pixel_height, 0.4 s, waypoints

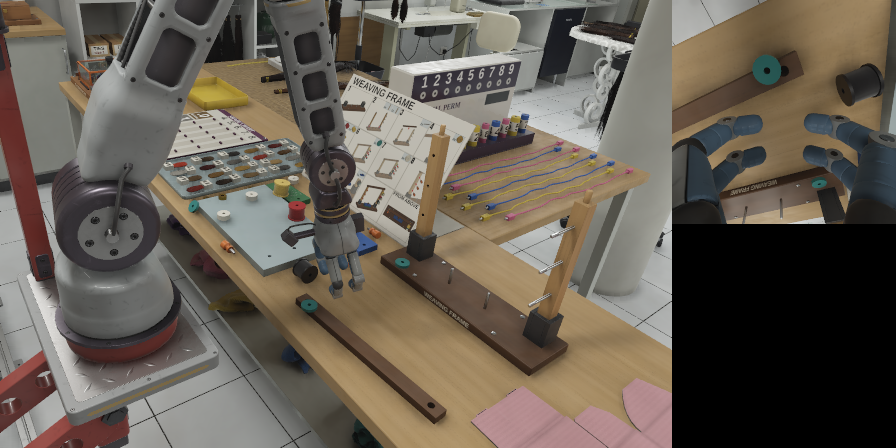R 54 594 804, 16 98 10, -31 -4 95, 38, tips 18 -27 130, 18 27 130, -18 27 131, -18 -27 130. Base. Camera 648, 4 51 86, 100 -8 0

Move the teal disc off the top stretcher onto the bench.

R320284057487464515501t500500500i500500500m500500500r500499500 B500500500
